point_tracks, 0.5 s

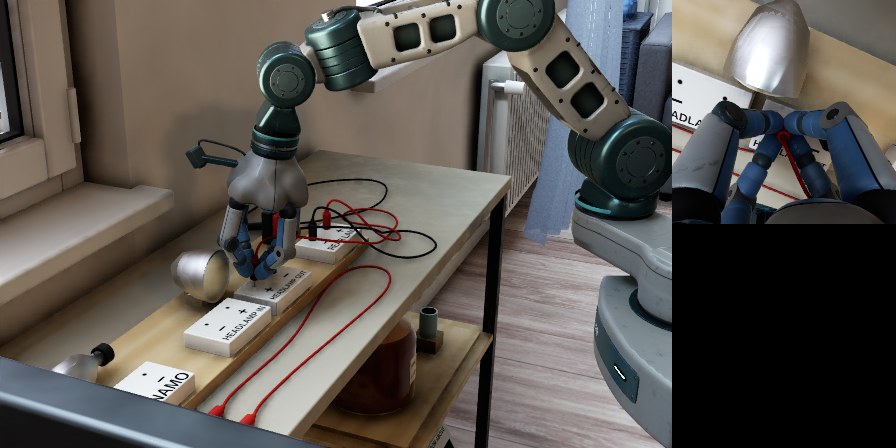R -107 53 1220, -17 91 37, 73 -13 67, 9, tips 0 -14 156, 13 0 156, 0 14 155, -15 0 156. Base. Camera 576, 0 -93 -37
0: (267.8, 179.6, 1.175)
1: (245.9, 264.8, 1.210)
2: (263.2, 261.2, 1.230)
3: (0.000, -0.014, 0.156)
4: (0.013, 0.000, 0.156)
5: (0.000, 0.014, 0.155)
6: (-0.015, 0.000, 0.156)
base: (0.000, 0.000, 0.000)

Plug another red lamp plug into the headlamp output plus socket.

0: (266.9, 191.0, 1.181)
1: (248.1, 274.9, 1.219)
2: (259.9, 272.3, 1.233)
3: (0.000, -0.005, 0.151)
4: (-0.003, 0.000, 0.147)
5: (0.000, -0.002, 0.147)
6: (0.002, 0.000, 0.146)
